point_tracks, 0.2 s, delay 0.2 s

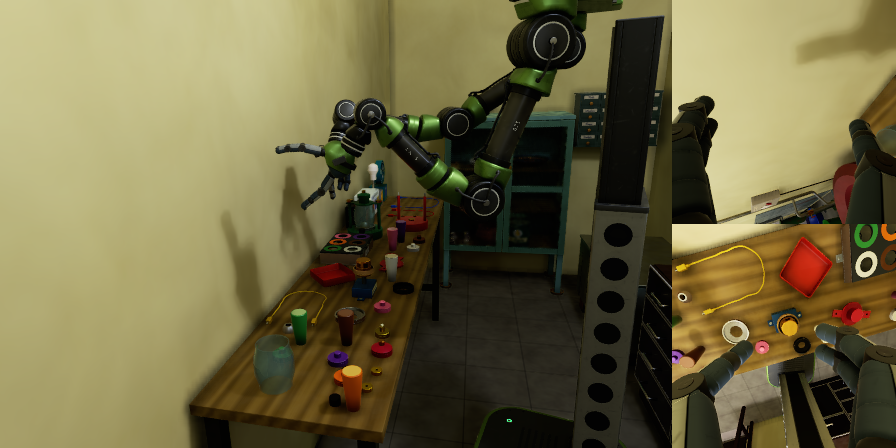R 6 -109 1546, 3 91 42, 41 -39 83, 61, tips 0 -40 146, 12 39 147, -12 39 147. L -101 -114 1182, -92 37 8, 38 89 27, 126, tips 0 75 145, 12 -74 147, -12 -74 147. Base. Camera 690, -5 -96 -28
0: (335.8, 152.2, 1.496)
1: (331.7, 193.2, 1.512)
2: (342.0, 184.7, 1.579)
3: (0.000, -0.040, 0.146)
4: (0.012, 0.039, 0.147)
5: (-0.012, 0.039, 0.147)
10: (339.2, 157.1, 1.172)
11: (305.5, 203.0, 1.201)
12: (281.2, 148.3, 1.162)
13: (0.000, 0.075, 0.145)
14: (0.012, -0.074, 0.147)
15: (-0.012, -0.074, 0.147)
base: (0.000, 0.000, 0.000)

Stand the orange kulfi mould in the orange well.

0: (334.5, 145.8, 1.442)
1: (329.4, 188.2, 1.444)
2: (343.5, 182.6, 1.509)
4: (0.012, 0.038, 0.147)
5: (-0.012, 0.038, 0.147)
10: (339.3, 157.1, 1.172)
11: (305.6, 203.0, 1.201)
12: (281.3, 148.2, 1.162)
